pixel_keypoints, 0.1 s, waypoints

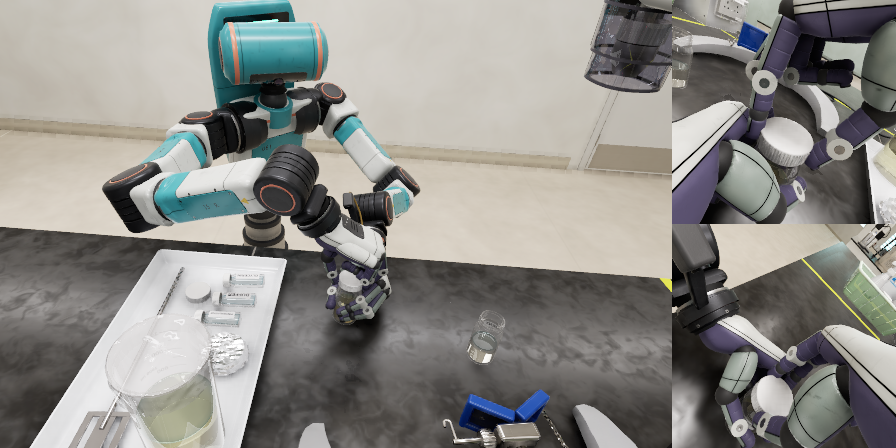R 30 91 679, -5 81 58, 100 1 8, 32, tips 22 18 122, 30 67 123, 9 65 123, -8 29 64, -17 31 56. L 7 144 695, -68 69 -26, -68 -44 58, 10, tips 19 -30 119, 23 -54 119, 6 -56 121, -8 -28 60, -18 -31 55. Camera 557, 4 -81 -58

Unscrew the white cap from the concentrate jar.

R524493503508584503529583503t487539484i491476492m495474486r500499499l500500501 L551558499499626499506637507t494462479i498513494m498521486r500498503l502501502
